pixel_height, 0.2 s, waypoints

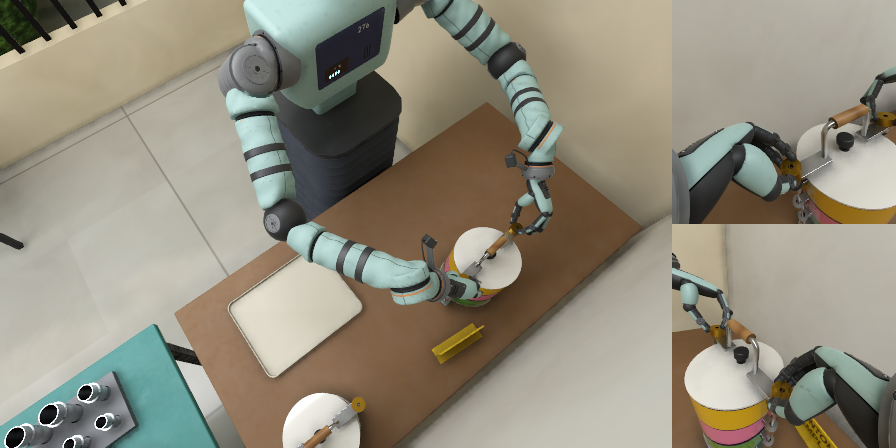R 234 818 245, 26 84 48, 88 -1 -47, 17, tips 12 26 103, 18 54 105, 3 58 105. L 374 812 367, -43 83 -35, -61 1 79, 14, tips 7 -27 103, 21 -52 105, 2 -56 106. Base. Camera 1020, -5 90 43, 100 6 0

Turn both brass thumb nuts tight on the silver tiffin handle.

R461278202500500501501t500499500i500501500m500501500 L516225202502500500502t500501500i499498500m500498500 B500500500
